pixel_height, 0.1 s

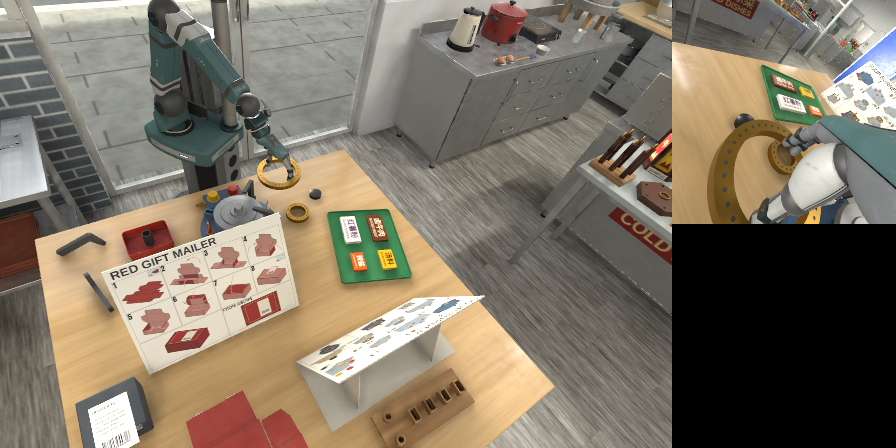R -86 892 984, -1 100 1, 83 2 -56, 85, tips 15 5 127, 24 105 124, 6 105 126. Base. Camera 1007, 10 76 64, 99 -13 0

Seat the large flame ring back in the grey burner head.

R274162152500503500511t502450476i503518490m496535484 B500500500
